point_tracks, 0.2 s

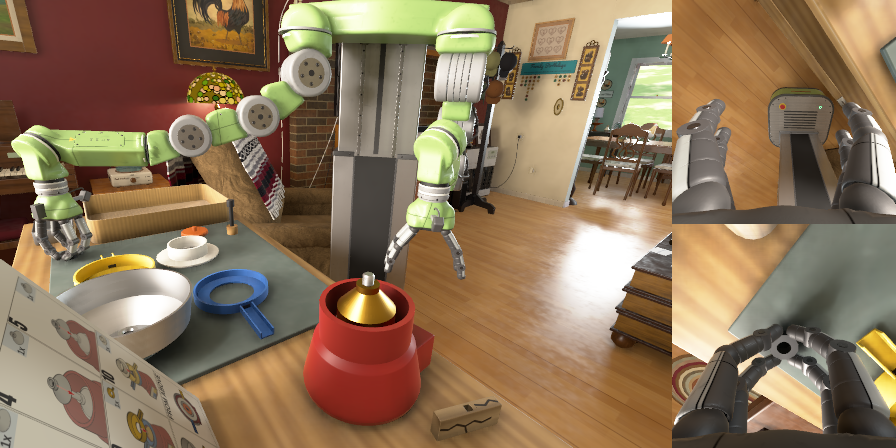R -654 69 828, -3 94 34, 99 8 -13, 3, tips 20 -8 145, 18 11 145, -18 11 145, -18 -11 145. L 186 90 720, -3 94 34, -99 -8 11, 126, tips 18 74 147, 18 -74 147, -18 -74 147, -18 74 147. Base. Camera 395, 4 -94 -34
0: (55.4, 204.2, 0.787)
1: (63.2, 250.9, 0.829)
2: (71.7, 251.7, 0.827)
3: (0.020, -0.008, 0.145)
4: (0.018, 0.011, 0.145)
5: (-0.018, 0.011, 0.145)
6: (-0.018, -0.011, 0.145)
10: (429.8, 211.4, 0.679)
11: (387.8, 262.0, 0.728)
12: (457.9, 268.3, 0.711)
13: (0.018, 0.074, 0.147)
14: (0.018, -0.074, 0.147)
15: (-0.018, -0.074, 0.147)
16: (-0.018, 0.074, 0.147)
base: (0.000, 0.000, 0.000)

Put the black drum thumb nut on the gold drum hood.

0: (53.8, 195.6, 0.778)
1: (62.3, 243.3, 0.820)
2: (69.7, 244.0, 0.817)
3: (0.018, 0.005, 0.139)
4: (0.018, -0.010, 0.135)
5: (-0.018, -0.010, 0.135)
6: (-0.018, 0.010, 0.135)
10: (429.9, 211.5, 0.679)
11: (387.9, 262.0, 0.728)
12: (458.0, 268.4, 0.712)
